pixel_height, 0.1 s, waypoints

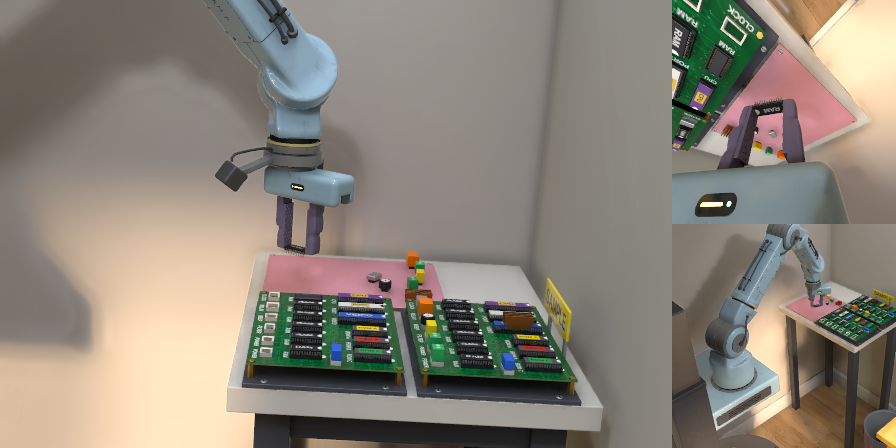R -35 347 1293, 0 100 0, -82 0 57, 30. Camera 416, 2 24 97, 100 -6 0

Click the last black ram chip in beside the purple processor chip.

R293248069500453500470
